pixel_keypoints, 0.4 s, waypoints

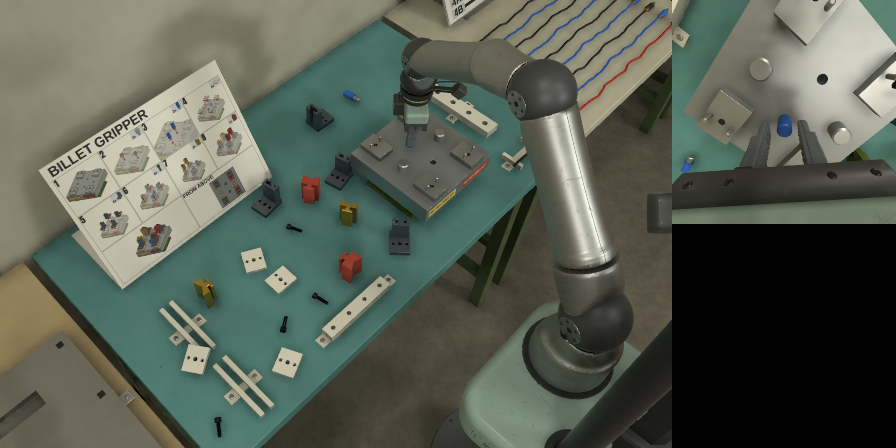R 164 -197 1508, -1 56 83, 0 83 -56, 32. Base. Camera 1251, 0 -57 -82

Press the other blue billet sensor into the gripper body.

R582264464570309468568332472 B500500500
